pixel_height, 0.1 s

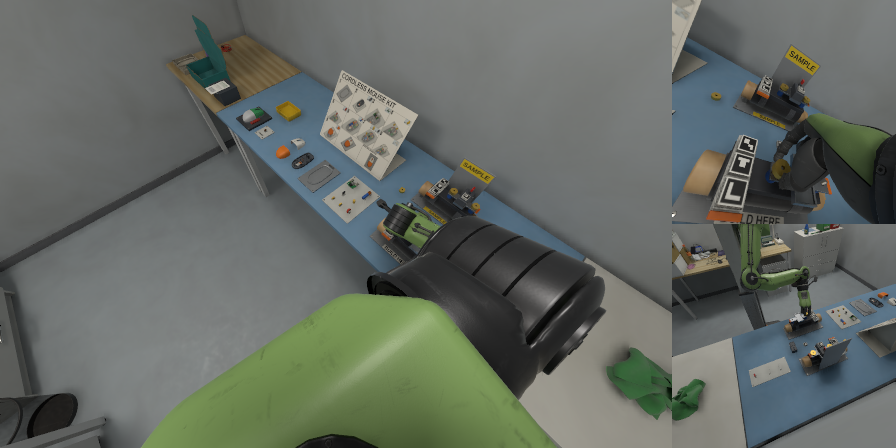R 251 677 336, 2 100 1, 90 -3 44, 5, tips 5 32 125, 26 59 126, 7 45 70, -10 42 62. Base. Camera 809, 0 88 48, 100 0 0

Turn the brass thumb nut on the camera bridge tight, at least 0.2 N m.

R410231132500500500495t513514496i495487494m500500500r500500499 B500500500
